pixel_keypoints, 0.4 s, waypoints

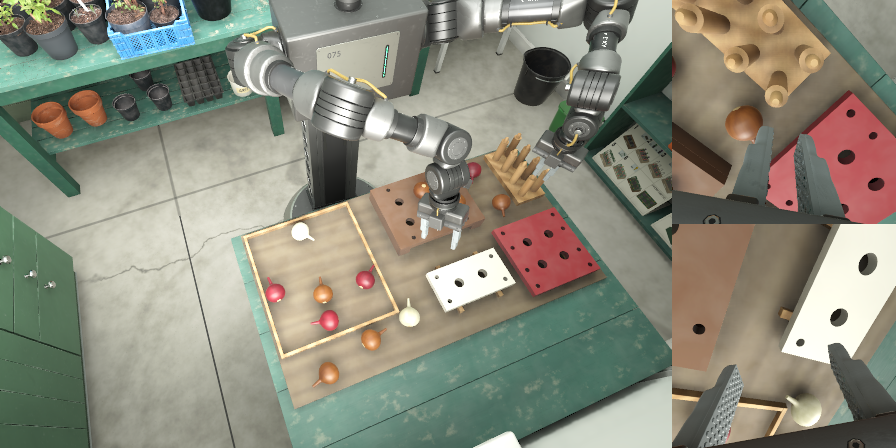R 264 36 1027, 10 69 72, 83 33 -44, 69. L 564 -139 1100, 0 48 88, 79 54 -30, 19. Base. Camera 1068, 0 -48 -88

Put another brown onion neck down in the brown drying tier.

R606469501586511500618529500 L726379500710428500697418500 B500500628
